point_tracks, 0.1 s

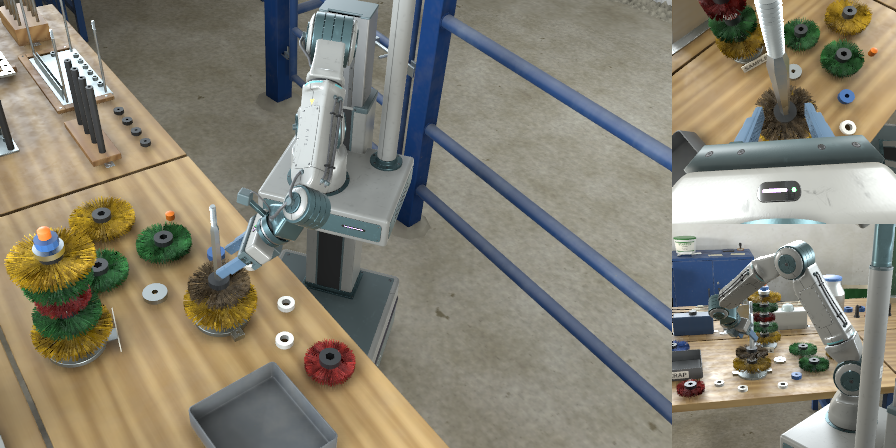R -216 72 1398, -73 45 52, 13 -65 75, 59. Base. Camera 1944, 5 -76 -65
0: (267.6, 232.0, 1.336)
1: (221.9, 272.7, 1.369)
2: (231.6, 245.6, 1.428)
base: (0.000, 0.000, 0.000)

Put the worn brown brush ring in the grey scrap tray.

0: (258.4, 243.0, 1.357)
1: (213.1, 282.1, 1.390)
2: (223.6, 255.2, 1.449)
